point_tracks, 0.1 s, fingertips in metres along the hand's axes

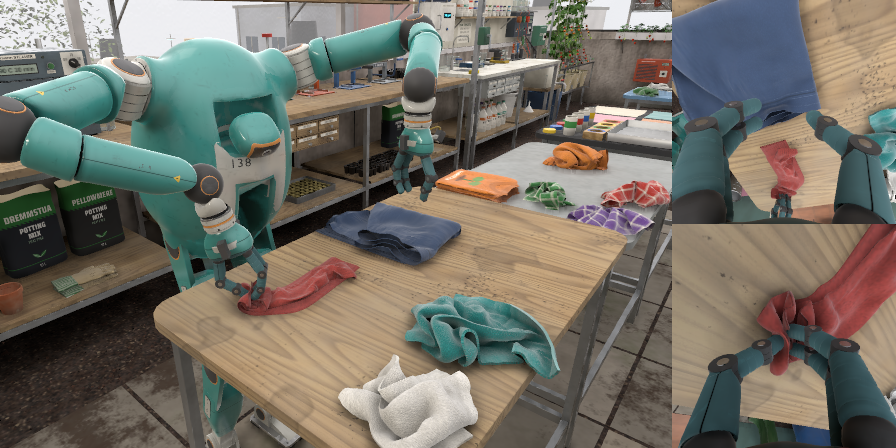R -170 134 942, 28 88 38, 96 -28 -8, 2, tips 0 -8 142, 12 10 145, -12 11 145. L 179 -77 1102, 1 92 39, 52 33 -79, 49, tips 0 34 146, 12 -33 147, -12 -32 147. Base. Camera 1317, -1 -92 -39
0: (225.7, 238.5, 0.896)
1: (243.2, 292.9, 0.943)
2: (253.6, 289.9, 0.941)
3 thumb: (0.000, -0.008, 0.142)
4 index: (0.012, 0.010, 0.145)
5 middle: (-0.012, 0.011, 0.145)
10: (415.7, 137.7, 1.055)
11: (423.0, 193.6, 1.075)
12: (403.5, 185.3, 1.129)
13 thumb: (0.000, 0.034, 0.146)
14 index: (0.012, -0.033, 0.147)
15 middle: (-0.012, -0.032, 0.147)
base: (0.000, 0.000, 0.000)

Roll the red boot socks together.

0: (229.3, 234.8, 0.893)
1: (244.4, 290.0, 0.940)
2: (254.2, 287.6, 0.939)
3 thumb: (0.000, 0.008, 0.134)
4 index: (0.012, -0.006, 0.138)
5 middle: (-0.012, -0.005, 0.138)
10: (415.5, 137.6, 1.055)
11: (422.8, 193.5, 1.075)
12: (403.3, 185.3, 1.129)
13 thumb: (0.000, 0.033, 0.146)
15 middle: (-0.012, -0.033, 0.147)
